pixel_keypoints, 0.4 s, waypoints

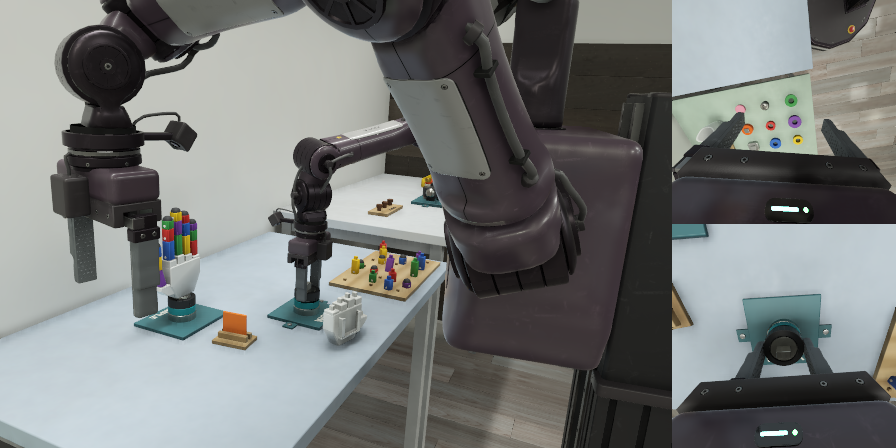R -59 141 1125, -5 97 24, 40 -20 90, 53. L -221 61 526, -5 97 25, 76 20 -63, 110. Base. Camera 466, 5 -97 -24

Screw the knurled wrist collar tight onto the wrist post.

R474516502457599522487596482 L271409501313617500248564501 B500500500
